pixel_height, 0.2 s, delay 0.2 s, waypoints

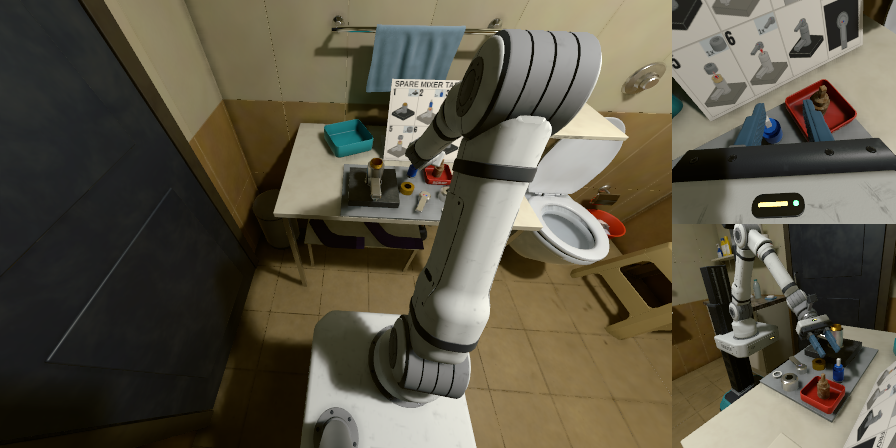R 324 497 676, 41 56 72, 87 1 -50, 44. Base. Camera 622, 0 80 60, 100 0 0

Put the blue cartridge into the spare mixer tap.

R418155119500494500500 B500500500
